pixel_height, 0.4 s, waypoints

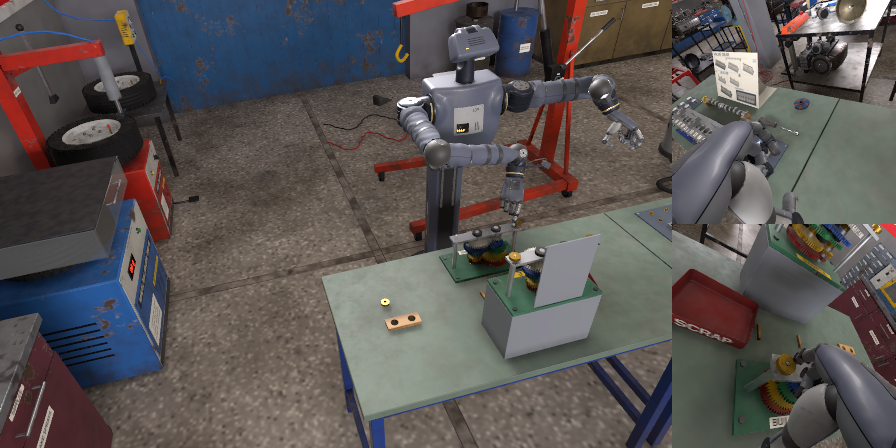R 559 1069 1406, -1 100 0, -29 0 -96, 75, tips 15 -12 123, 13 112 120, 7 43 74, -10 40 66, -21 39 59. L 924 874 1484, -15 94 -30, -90 -1 44, 30, tips 16 -16 107, 16 -78 108, 6 -43 74, -10 -40 66, -22 -39 59. Base. Camera 1230, -5 60 80, 100 9 0

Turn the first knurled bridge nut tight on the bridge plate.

R514209165500500500493t500500500i501486506m500500500r500500500l500500500 L619148357500500500501t500500500i500499500m500500500r500500500l500500500 B500500500
